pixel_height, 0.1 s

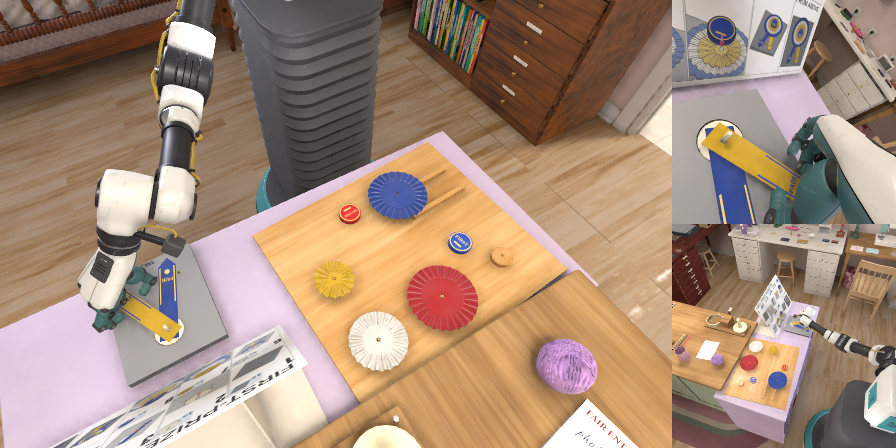R -367 662 267, -4 100 2, -51 0 -86, 25, tips 16 19 107, 16 74 107, 6 43 75, -10 41 66, -21 39 60. Base. Camera 693, -2 84 55, 100 2 0

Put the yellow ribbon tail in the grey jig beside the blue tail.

R135307020500500500501t500500500i499500500m500500499r500500500l500500499 B500500500
